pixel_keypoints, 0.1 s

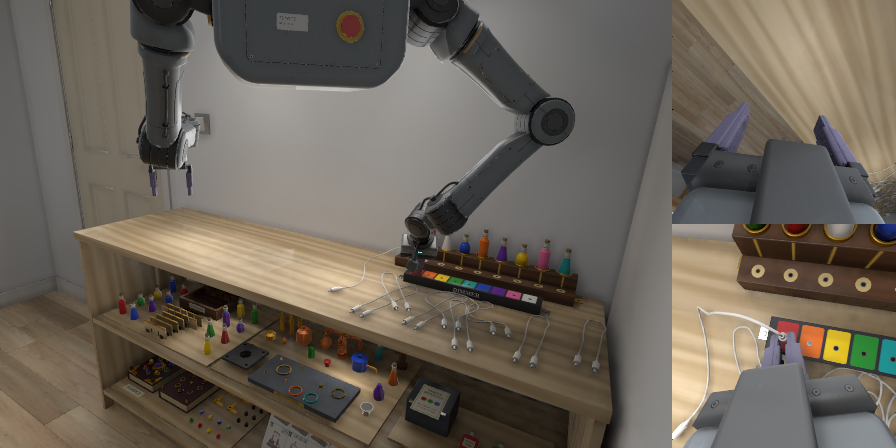R 230 121 1155, 8 63 77, 98 8 -17, 10. L -519 -104 1285, -3 96 28, 98 -3 21, 94. Base. Camera 479, 3 -96 -28

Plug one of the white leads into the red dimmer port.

R582524500571560501586562499 L334393500 B500500500
